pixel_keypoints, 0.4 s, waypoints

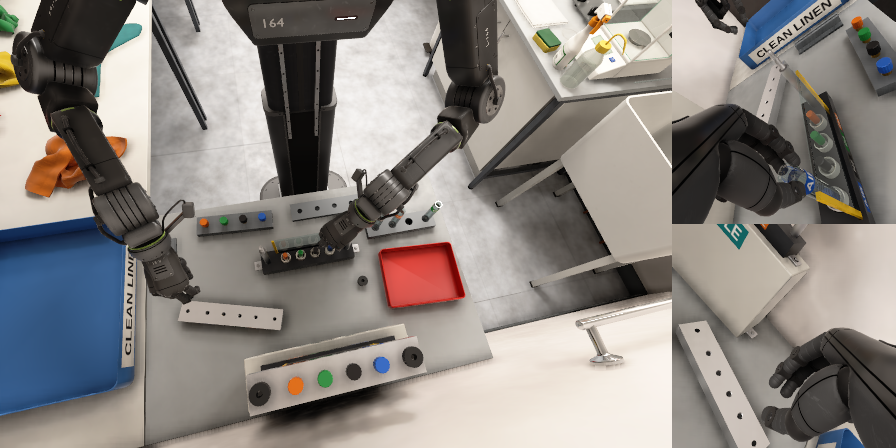R -297 120 614, -7 36 93, 37 88 -31, 16, tips 13 25 104, 20 54 105, 5 54 105, -8 34 56, -18 33 50. L -9 32 730, -10 34 93, 85 -45 26, 12, tips 12 -26 104, 20 -51 106, 5 -52 105, -9 -36 47, -17 -33 45. Base. Camera 829, 8 -36 -93

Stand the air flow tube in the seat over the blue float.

R328567500353572502357601498t500500500i500500500m500500500r500500500l501500499 L501492501502513502489524499t500505500i500495500m500496500r500501499l500499500 B500500500
